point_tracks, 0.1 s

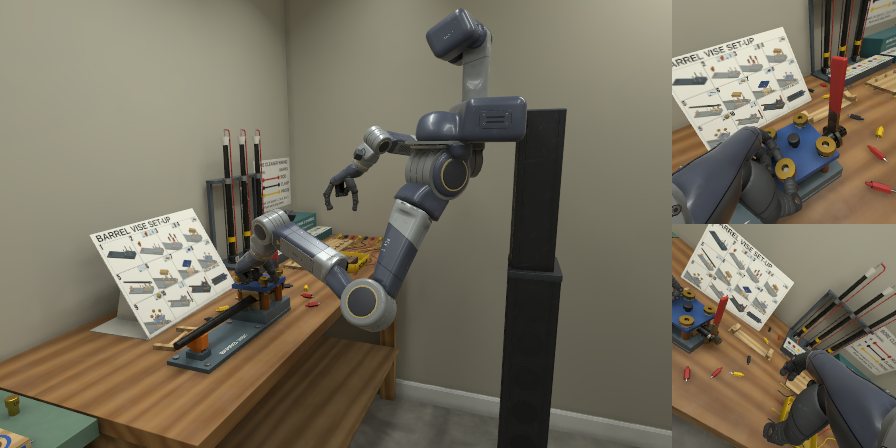R 20 -57 1414, 2 98 20, -93 -6 37, 69, tips 15 5 125, 24 89 126, 6 89 126, -10 40 66, -21 39 59. L -193 158 1181, 22 82 52, 87 8 -49, 14, tips 21 -26 108, 17 -66 108, 6 -44 65, -10 -40 58, -21 -40 53. Base. Camera 501, -2 -98 -20
0: (340.6, 167.7, 1.389)
1: (354.2, 206.0, 1.398)
2: (328.3, 204.7, 1.430)
3: (0.015, 0.005, 0.125)
4: (0.024, 0.089, 0.126)
5: (0.006, 0.089, 0.126)
6: (-0.010, 0.040, 0.066)
7: (-0.021, 0.039, 0.059)
10: (248.4, 246.6, 1.118)
11: (267.9, 283.2, 1.172)
12: (257.9, 281.3, 1.189)
13: (0.021, -0.026, 0.108)
14: (0.017, -0.066, 0.108)
15: (0.006, -0.044, 0.065)
16: (-0.010, -0.040, 0.058)
17: (-0.021, -0.040, 0.053)
base: (0.000, 0.000, 0.000)

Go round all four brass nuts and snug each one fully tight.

0: (340.8, 167.7, 1.390)
1: (354.4, 205.9, 1.398)
2: (328.5, 204.6, 1.430)
10: (247.2, 246.0, 1.123)
11: (266.3, 282.7, 1.175)
12: (261.1, 281.3, 1.188)
13: (0.020, -0.052, 0.092)
14: (0.022, -0.041, 0.092)
15: (0.006, -0.044, 0.064)
16: (-0.010, -0.041, 0.057)
17: (-0.021, -0.040, 0.051)
